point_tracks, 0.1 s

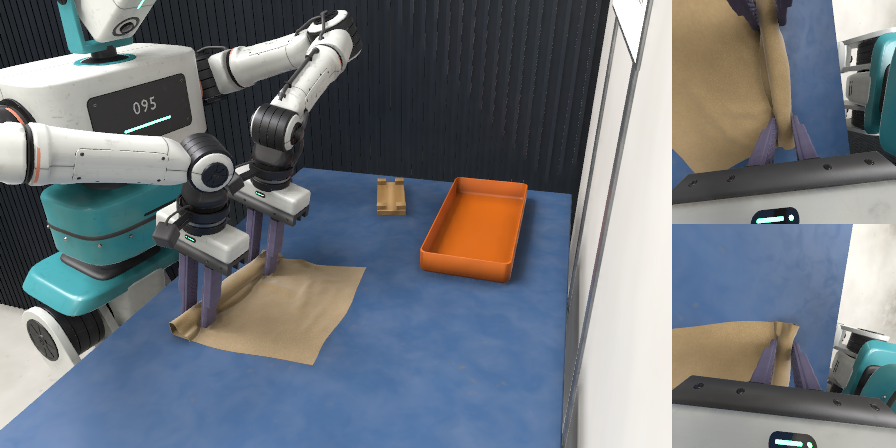R -210 134 852, -17 82 54, -86 -39 33, 27. L -130 67 976, -16 82 56, -86 -39 33, 27. Base. Camera 515, -5 -89 -45
0: (200.6, 248.2, 0.786)
1: (209.8, 317.7, 0.844)
2: (186.1, 304.2, 0.859)
10: (266.6, 203.9, 0.909)
11: (249.9, 255.7, 0.983)
12: (271.6, 266.7, 0.968)
base: (0.000, 0.000, 0.000)

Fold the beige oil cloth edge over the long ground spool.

0: (200.6, 248.2, 0.786)
1: (213.6, 319.8, 0.842)
2: (182.2, 301.9, 0.862)
10: (266.8, 204.4, 0.909)
11: (252.0, 257.2, 0.982)
12: (269.2, 265.9, 0.970)
